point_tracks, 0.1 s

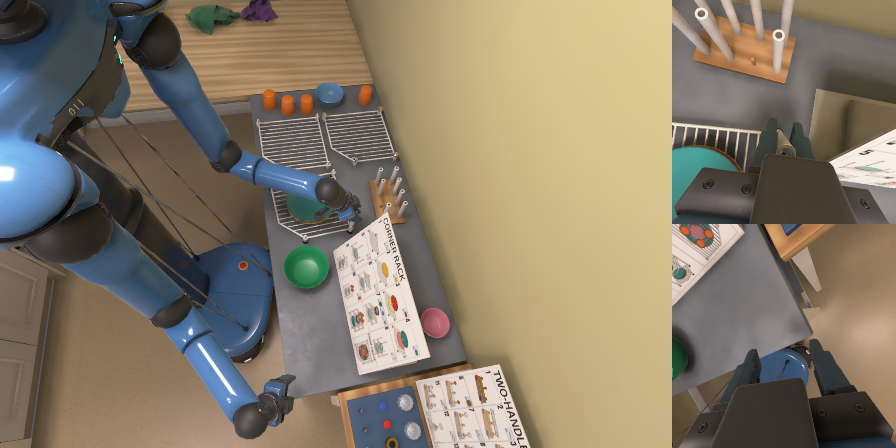R -134 467 984, 22 19 96, -12 98 -16, 64. L 71 -28 1211, 42 30 85, 20 89 -41, 19. Base. Camera 1997, 7 -44 -90
0: (269.6, 403.9, 0.869)
1: (289.0, 375.0, 0.991)
2: (284.6, 406.8, 0.978)
10: (341.4, 202.5, 1.108)
11: (357.0, 219.8, 1.203)
12: (354.4, 209.8, 1.219)
base: (0.000, 0.000, 0.000)

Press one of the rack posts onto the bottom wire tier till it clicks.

0: (269.9, 403.8, 0.870)
1: (289.1, 374.9, 0.992)
2: (284.8, 406.7, 0.978)
10: (341.1, 204.7, 1.122)
11: (356.0, 219.2, 1.220)
12: (354.7, 214.1, 1.229)
